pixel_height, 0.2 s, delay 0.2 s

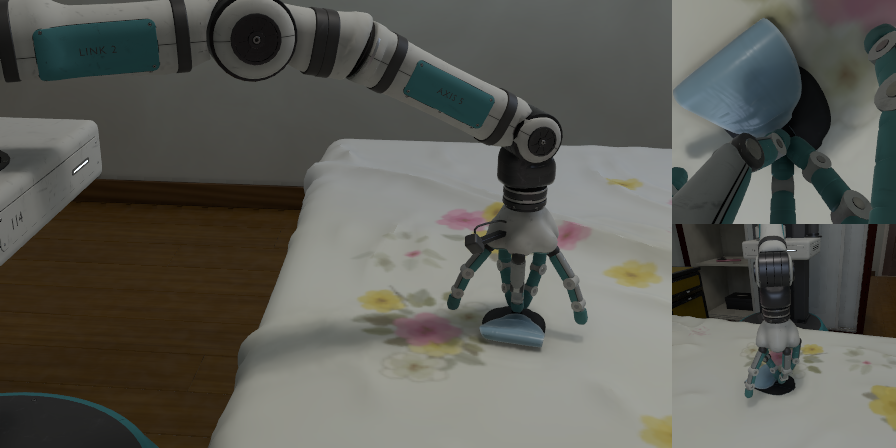R 265 588 1133, 2 100 1, 28 -1 96, 0, tips 0 -6 148, 89 -29 145, 6 5 147, -7 8 148, -89 -29 145. Camera 622, 0 38 92, 100 0 0

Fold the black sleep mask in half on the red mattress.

R516287029502498495500t500516490i501500500m490491492r511487491l499500500
